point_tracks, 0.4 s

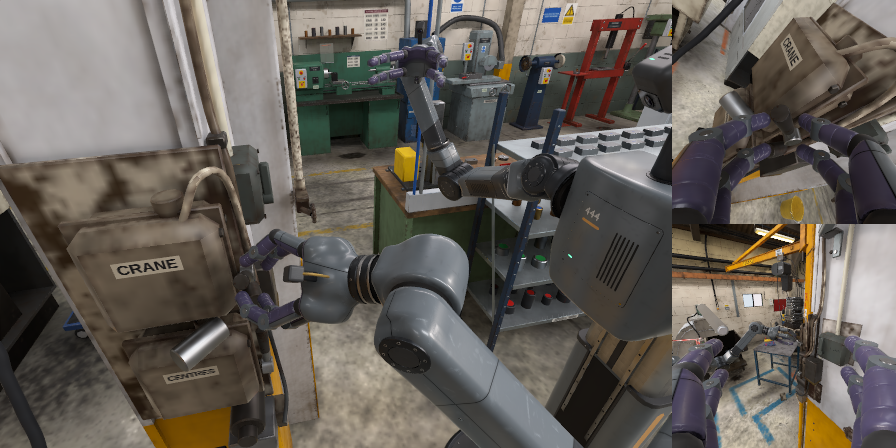R 174 -375 856, -41 55 -73, -91 -19 37, 151, tips 22 -87 176, 22 87 176, -22 87 176, -22 -87 176. L -118 86 526, -83 10 55, 5 -97 24, 34, tips 22 26 176, 22 -27 176, -22 -26 176, -22 26 176. Camera 1863, -4 -85 -52
0: (416.6, 61.5, 0.943)
1: (440.4, 72.3, 0.824)
2: (372.2, 70.7, 0.888)
3: (0.022, -0.087, 0.176)
4: (0.022, 0.087, 0.176)
5: (-0.022, 0.087, 0.176)
6: (-0.022, -0.087, 0.176)
10: (321.1, 278.7, 0.460)
11: (259.0, 261.8, 0.532)
12: (255.4, 297.5, 0.519)
13: (0.022, 0.026, 0.176)
14: (0.022, -0.027, 0.176)
15: (-0.022, -0.026, 0.176)
16: (-0.022, 0.026, 0.176)

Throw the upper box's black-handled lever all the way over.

0: (416.3, 61.7, 0.944)
1: (440.1, 72.4, 0.825)
2: (372.0, 70.8, 0.888)
10: (320.5, 279.2, 0.460)
11: (257.9, 268.1, 0.530)
12: (255.5, 291.9, 0.521)
13: (0.022, 0.015, 0.176)
14: (0.022, -0.017, 0.176)
15: (-0.022, -0.016, 0.176)
16: (-0.022, 0.016, 0.176)
